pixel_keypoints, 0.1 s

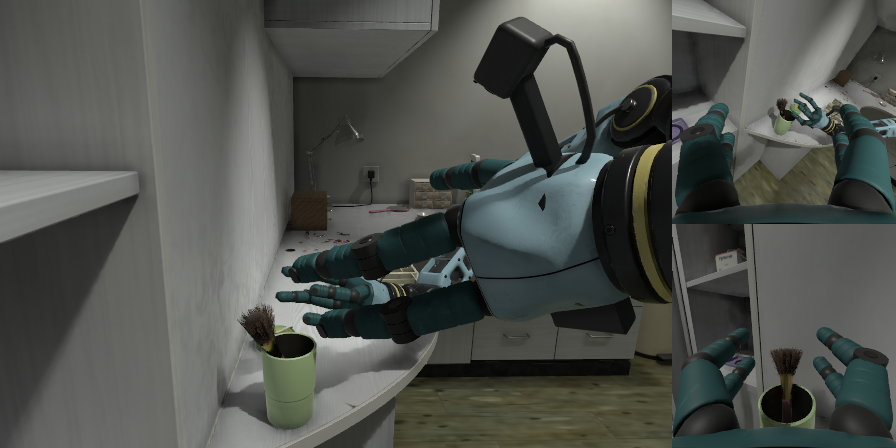R -46 94 565, -83 -17 -53, -50 -18 85, 69, tips 19 -43 131, 19 42 131, -19 42 131, -19 -42 131. L 41 13 277, -56 9 82, 72 -45 54, 112, tips 19 66 131, 19 -66 131, -19 -66 131, -19 66 131. Camera 399, 1 -97 -22

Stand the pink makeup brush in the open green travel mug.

R557580520508580520476553524t500500500i500500500m500500500r500499500 L753505500617465500488607499
